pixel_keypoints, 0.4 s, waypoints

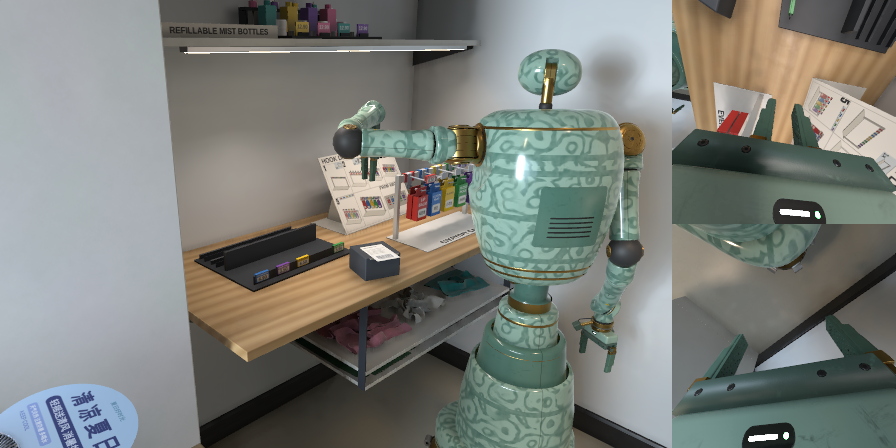R 891 465 1823, -1 94 33, -27 -32 91, 110. L 110 -161 1797, -2 94 34, -70 -26 67, 24. Base. Camera 1500, 1 -94 -33

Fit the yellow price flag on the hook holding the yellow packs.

R762654500 L507416461502467462511472461
